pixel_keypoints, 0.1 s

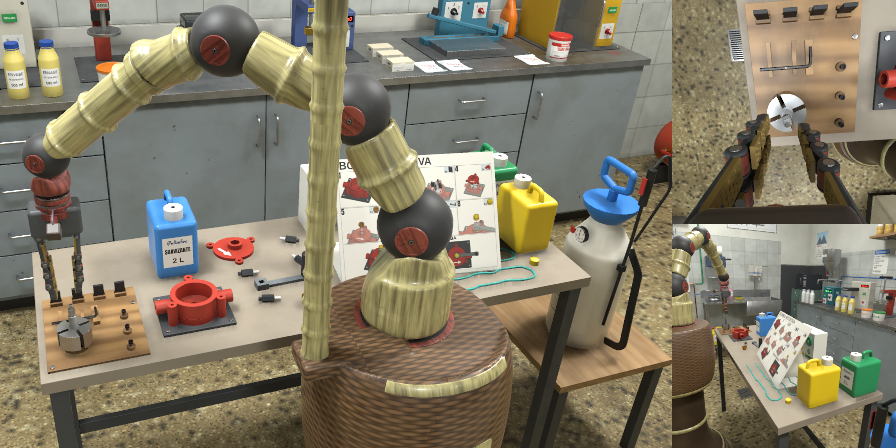R -533 117 1458, -6 86 50, 94 -12 32, 32. Base. Camera 1012, 6 -87 -50

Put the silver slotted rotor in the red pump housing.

R226523506219603506247597506 B500500500
